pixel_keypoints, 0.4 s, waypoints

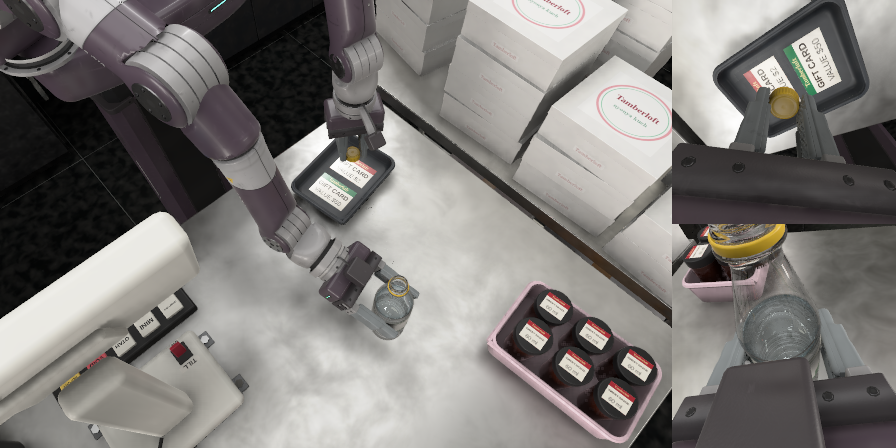R 99 139 728, 79 60 10, -52 75 -40, 63. L 31 -138 864, 1 47 88, -98 16 -8, 29. Camera 811, -1 -47 -88

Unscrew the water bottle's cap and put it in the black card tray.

R503570511572608508551666513 L515349596510408586519405584
